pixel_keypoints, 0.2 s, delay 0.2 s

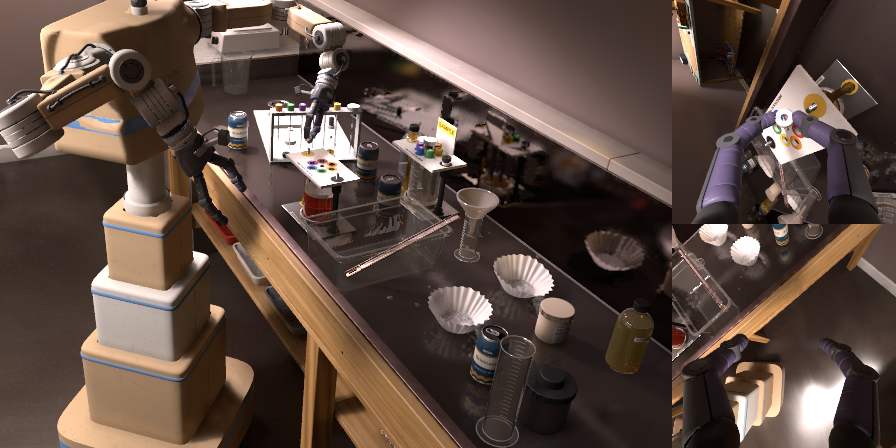R -201 -43 1416, 51 73 45, -24 63 -74, 84, tips 0 -51 146, 0 50 146. L -76 -246 2057, -30 93 -20, 19 26 95, 15, tips 0 17 146, 0 -15 146. Base. Camera 1059, 7 -86 -50

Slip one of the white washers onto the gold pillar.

R358393500404440501385492498t500500500i500500500 L487311500470368496473366503t500490496i500515494 B500500500
